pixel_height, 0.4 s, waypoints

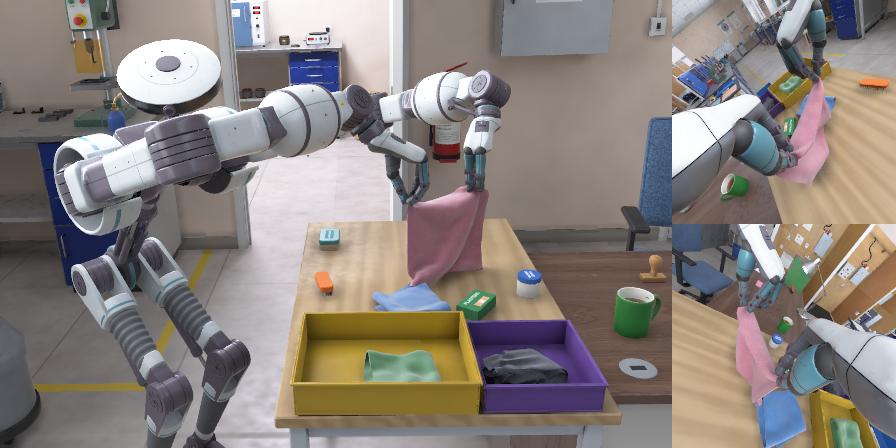R 155 518 1470, 7 100 0, 98 -7 -21, 0, tips 21 50 153, 31 64 155, 6 63 154. L 332 530 1578, -1 100 -7, 26 7 96, 1, tips 24 -41 155, 31 -62 155, 6 -62 153. Base. Camera 757, -1 37 93, 100 3 0

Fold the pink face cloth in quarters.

R408194243499500500500t504529487i497482492m501491495 L475182232500500500499t502467488i498520491m501506497 B500500500
